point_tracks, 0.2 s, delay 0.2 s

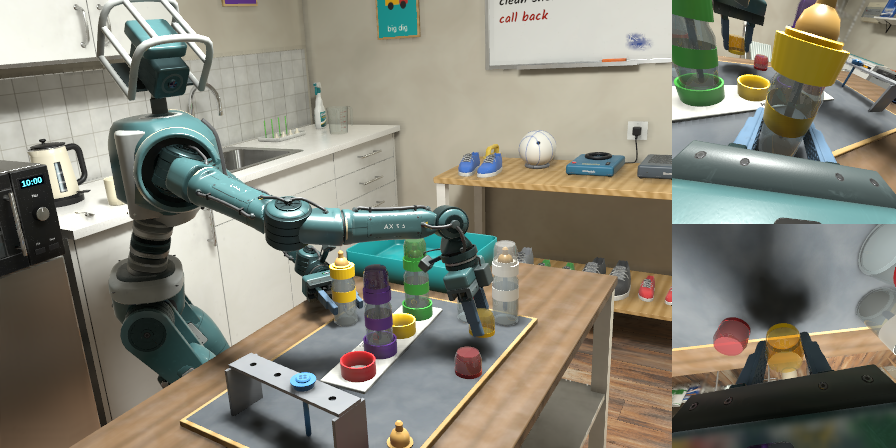R 280 192 1190, 33 94 13, 48 -29 83, 45. L 23 179 1363, 44 41 -80, -90 18 -41, 51. Base. Camera 1421, -8 -95 -29
0: (461.8, 264.8, 1.174)
1: (475.5, 329.8, 1.163)
2: (485.3, 315.6, 1.217)
10: (322.1, 278.2, 1.458)
11: (330.9, 308.1, 1.348)
12: (359.4, 300.7, 1.377)
base: (0.000, 0.000, 0.000)

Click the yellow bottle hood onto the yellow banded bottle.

0: (435.5, 216.9, 1.183)
1: (445.6, 281.2, 1.171)
2: (460.4, 270.9, 1.216)
10: (322.1, 278.2, 1.459)
11: (331.8, 307.8, 1.349)
12: (358.5, 300.9, 1.376)
